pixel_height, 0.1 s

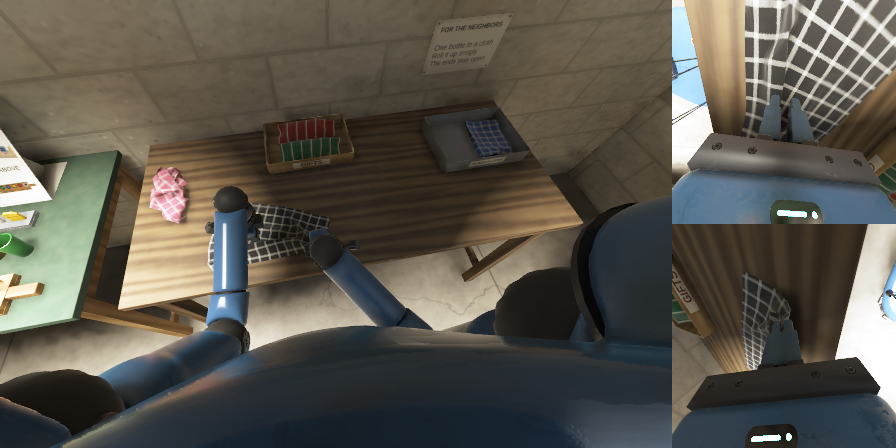R -56 752 341, -16 87 47, 24 50 -83, 3. L -260 761 375, -2 100 7, -18 -8 98, 15. Base. Camera 836, 0 88 48, 100 0 0

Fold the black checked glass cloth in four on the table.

R317245080506498502499 L266230074501501500497 B500500500
